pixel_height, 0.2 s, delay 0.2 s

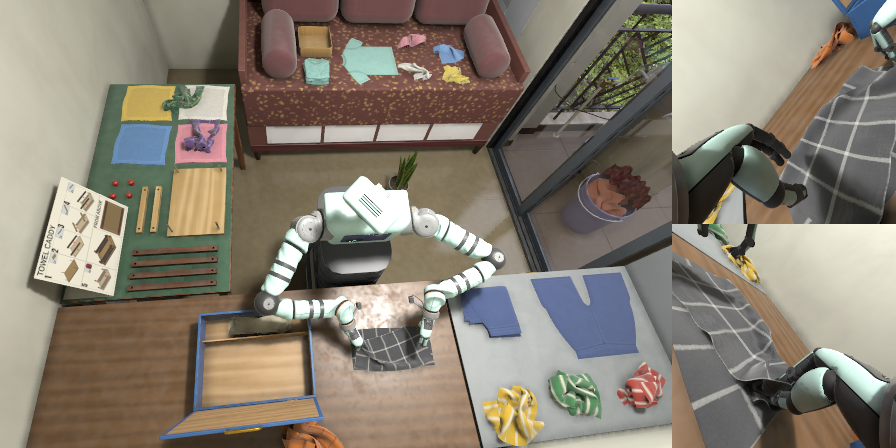R 230 1550 242, 11 97 -21, 46 -24 -86, 0, tips 12 35 104, 22 39 105, 2 38 106. L 475 1493 273, -1 99 -16, 10 16 98, 36, tips 13 -15 105, 18 -63 106, 3 -63 105. Base. Camera 1580, 8 89 45, 100 -9 0

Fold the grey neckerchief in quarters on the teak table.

R356345030t502516493i495491496m502494496 L416328056512520498493t500497500i500504499m500503500 B500500500
